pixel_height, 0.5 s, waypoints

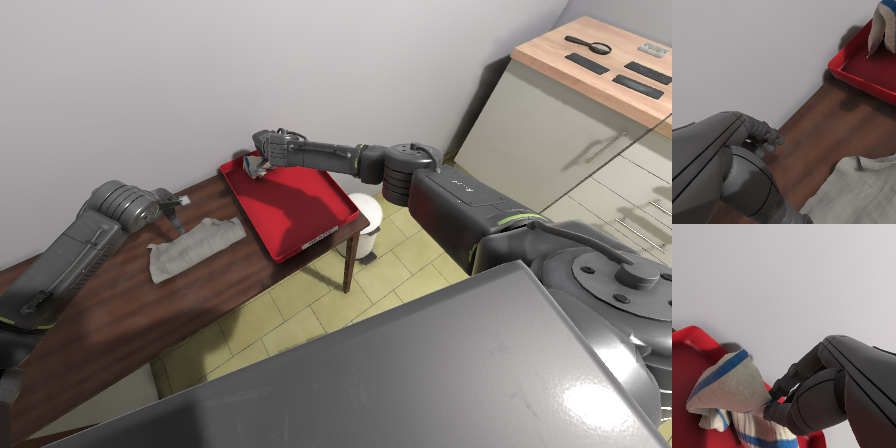R -214 533 548, -20 93 30, -52 -36 78, 0, tips 14 30 105, 19 42 106, 2 39 106, -11 38 103, -24 40 92. L -392 519 325, -1 100 1, 49 1 -87, 81, tips 12 10 104, 18 -88 105, 3 -88 106, -10 -89 102, -23 -87 86. Base. Camera 630, 0 87 50, 100 0 0

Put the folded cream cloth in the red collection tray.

R280184037488500492500t502525488i497485493m503492495r500500500l500500500 L178232090500494500500t500499500i500500500m500500500r500500500l500500500 B500500500
